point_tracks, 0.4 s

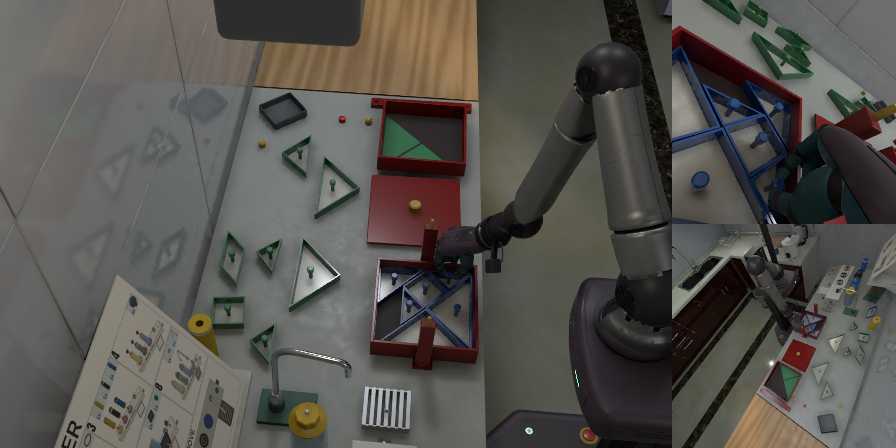R 245 105 1638, 0 65 76, -94 -26 23, 3, tips 16 35 124, 16 60 125, 7 45 63, -10 43 56, -22 42 51. Base. Camera 1363, 0 -65 -76
0: (456.2, 236.4, 1.546)
1: (454.9, 273.5, 1.635)
2: (444.5, 270.5, 1.640)
3: (0.016, 0.035, 0.124)
4: (0.016, 0.060, 0.125)
5: (0.007, 0.045, 0.063)
6: (-0.010, 0.043, 0.056)
7: (-0.022, 0.042, 0.051)
base: (0.000, 0.000, 0.000)

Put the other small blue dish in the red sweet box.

0: (456.5, 235.5, 1.545)
1: (456.1, 273.0, 1.633)
2: (443.8, 269.5, 1.639)
3: (0.016, 0.031, 0.124)
4: (0.016, 0.062, 0.125)
6: (-0.010, 0.042, 0.056)
